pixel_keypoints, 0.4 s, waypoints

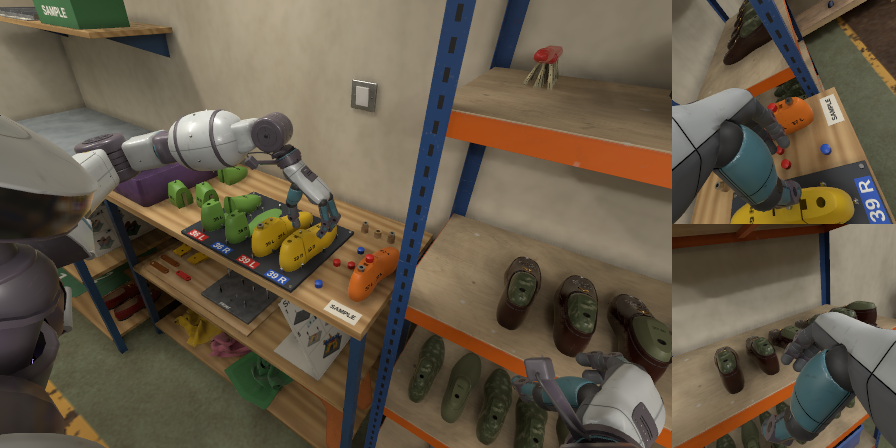R 308 211 476, -1 19 98, 97 -23 5, 80, tips 21 8 153, 30 108 155, 6 108 154. L -70 5 894, -10 81 58, -94 -28 22, 51, tips 21 -23 153, 30 -93 155, 6 -95 154. Base. Camera 1514, 4 -82 -57

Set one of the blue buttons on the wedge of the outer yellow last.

R792765500683739500753710500t500500500i500500500m500500500 L479455469467513464488518476t501491499i500509499m500507500 B500500500
